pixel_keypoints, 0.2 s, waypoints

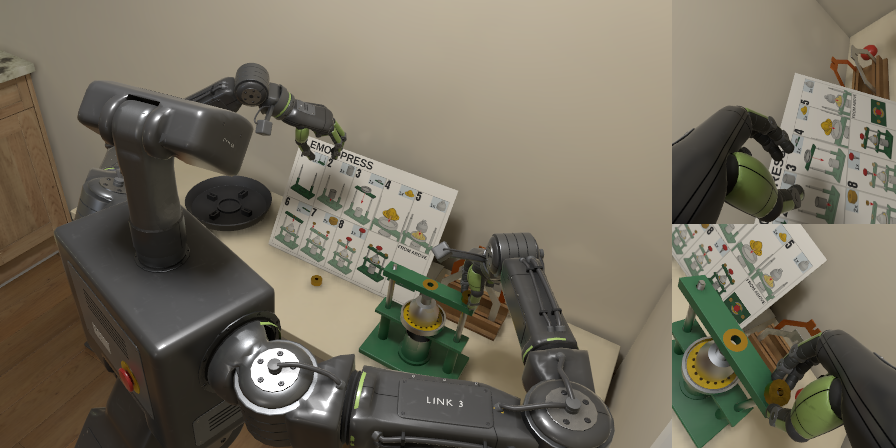R 251 134 1054, -6 78 62, 11 -61 78, 21, tips 14 28 124, 24 65 125, 6 64 124, -10 40 58, -21 40 53. L -29 -153 1232, 16 62 77, -99 14 8, 34, tips 14 -22 124, 24 -71 125, 6 -71 125, -10 -40 66, -21 -39 60. Base. Camera 977, 7 -78 -62

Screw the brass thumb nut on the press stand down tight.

R647531500631611506635598494t503513497i499492498m500496499r500501500l500501499 L476330500473396500499391500t500501500i500499500m500500500r500500500l500500500 B500500500
